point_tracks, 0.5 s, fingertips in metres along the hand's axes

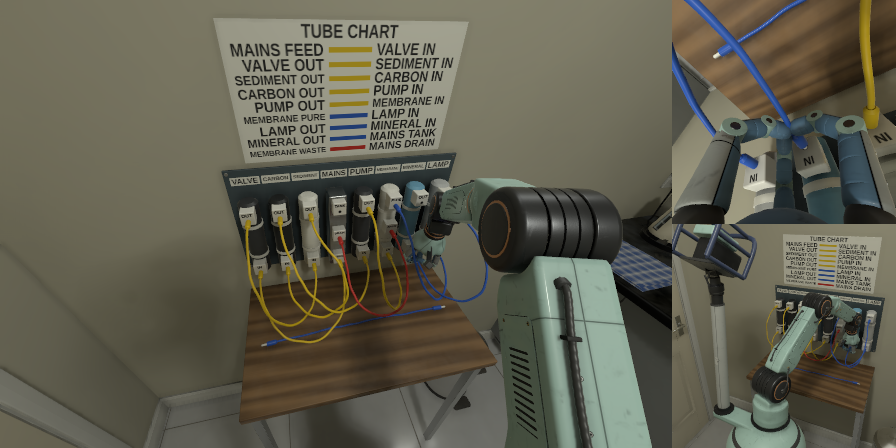R 271 122 825, -4 65 76, -69 -57 45, 0, tips 0 1 131, 11 9 131, -8 5 131. Base. Head -8 36. Camera 1547, 0 -81 -59
0: (429.5, 238.1, 0.734)
1: (420.2, 262.2, 0.820)
2: (415.1, 258.3, 0.829)
3 thumb: (0.000, 0.001, 0.131)
4 index: (0.011, 0.009, 0.131)
5 middle: (-0.008, 0.005, 0.131)
base: (0.000, 0.000, 0.000)
head: (-0.142, 0.628)

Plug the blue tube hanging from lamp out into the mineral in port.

0: (424.9, 232.3, 0.756)
1: (420.4, 259.3, 0.835)
2: (407.5, 249.6, 0.859)
3 thumb: (0.000, 0.025, 0.103)
4 index: (-0.020, -0.011, 0.091)
5 middle: (0.022, -0.012, 0.091)
head: (-0.140, 0.629)
